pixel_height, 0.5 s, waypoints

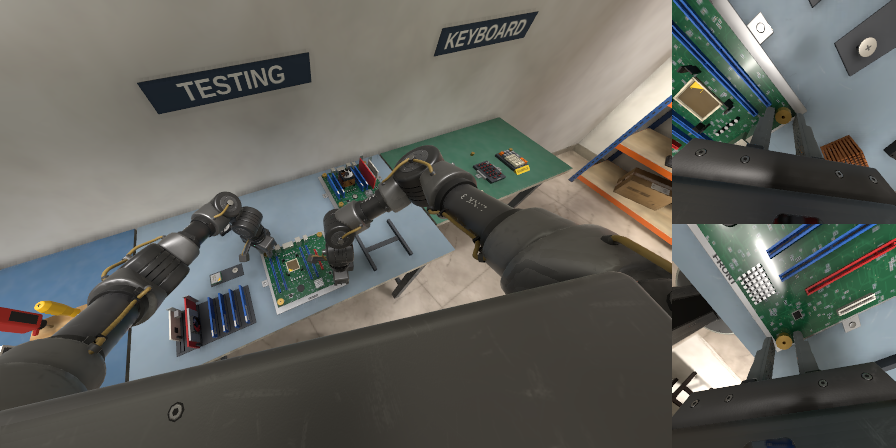R 11 771 279, 0 100 0, -13 0 99, 27. L -265 770 371, 0 100 0, -90 0 44, 27. Base. Camera 813, 0 84 55, 100 0 0

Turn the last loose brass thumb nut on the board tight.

R338275042500365500501 L265252043500365500500 B500500499
